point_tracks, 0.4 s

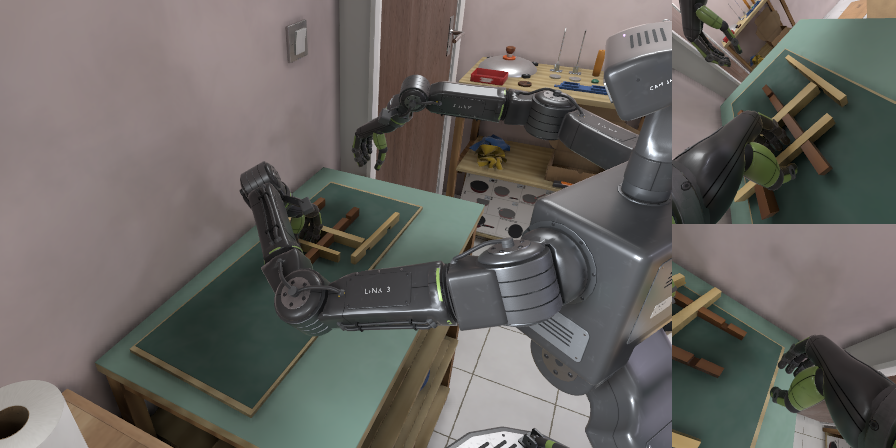R 86 -155 1284, 1 84 54, -82 -30 48, 30, tips 16 25 124, 21 70 125, 4 70 125, -12 70 122, -27 72 110. L -71 44 1151, 0 85 53, -62 42 -67, 30, tips 15 -24 124, 21 -70 125, 3 -69 125, -13 -68 121, -28 -70 110. Base. Camera 703, -1 -83 -56
0: (369.9, 117.2, 1.219)
1: (377.2, 164.5, 1.271)
2: (360.4, 159.8, 1.296)
3: (0.016, 0.025, 0.124)
4: (0.021, 0.070, 0.125)
5: (0.004, 0.070, 0.125)
6: (-0.012, 0.070, 0.122)
7: (-0.027, 0.072, 0.110)
10: (302.2, 196.5, 1.087)
11: (296.5, 247.3, 1.134)
12: (311.0, 237.6, 1.168)
13: (0.015, -0.024, 0.124)
14: (0.021, -0.070, 0.125)
15: (0.003, -0.069, 0.125)
16: (-0.013, -0.068, 0.121)
17: (-0.028, -0.070, 0.110)
base: (0.000, 0.000, 0.000)

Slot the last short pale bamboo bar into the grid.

0: (369.9, 117.2, 1.219)
1: (377.2, 164.5, 1.272)
2: (360.4, 159.9, 1.296)
4: (0.021, 0.070, 0.126)
10: (302.3, 190.3, 1.079)
11: (296.7, 241.7, 1.126)
12: (311.0, 232.2, 1.159)
13: (0.015, -0.025, 0.124)
14: (0.021, -0.069, 0.125)
17: (-0.028, -0.071, 0.110)
